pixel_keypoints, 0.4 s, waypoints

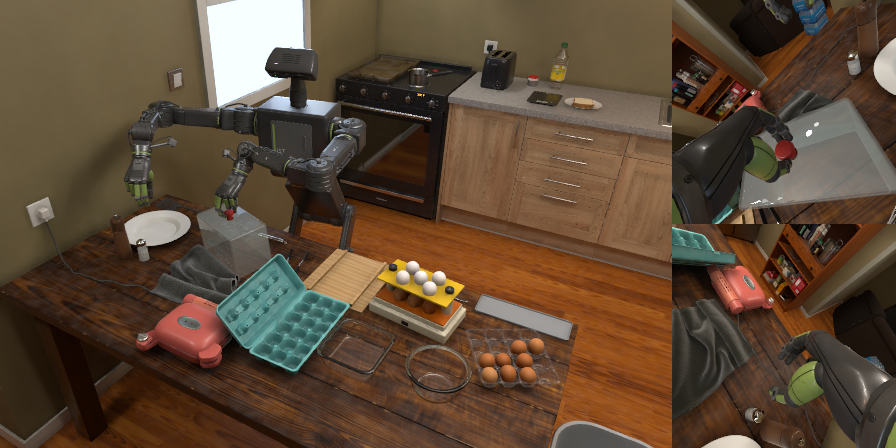R -631 -83 1786, 0 86 52, -2 52 -86, 42, tips 15 18 125, 24 75 126, 7 75 126, -10 41 66, -22 40 59. L -380 -45 1875, 0 87 50, 63 -38 68, 24, tips 7 -27 123, 25 -63 124, 7 -69 126, -10 -43 56, -22 -42 51. Base. Camera 1910, 1 -86 -52

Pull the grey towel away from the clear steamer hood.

R305413500315455500309468500t500500500r500500499l500500500 L387424494395469492388474497t506483496i498506499m500512495r500501500l501500500 B500500500
